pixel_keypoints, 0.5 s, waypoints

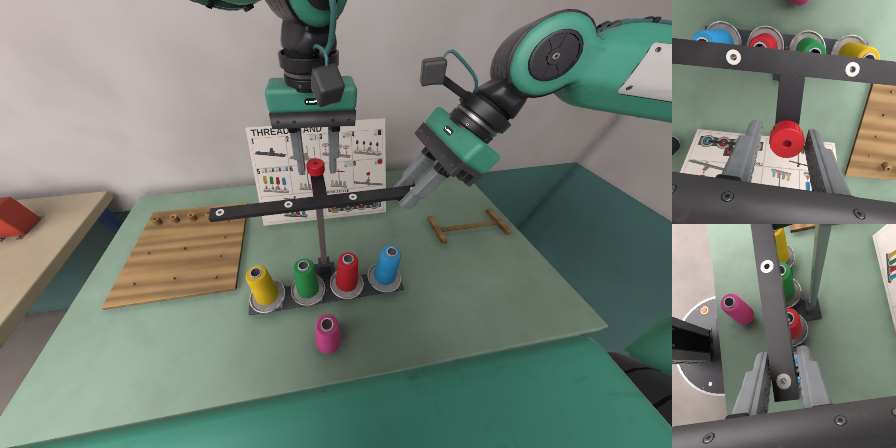R 113 -49 367, -51 63 58, -17 -74 66, 24. L -31 -97 369, 0 66 75, -100 7 -6, 40. Base. Camera 1319, 0 -67 -74

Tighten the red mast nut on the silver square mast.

R629358499 L474288498474411502486410495
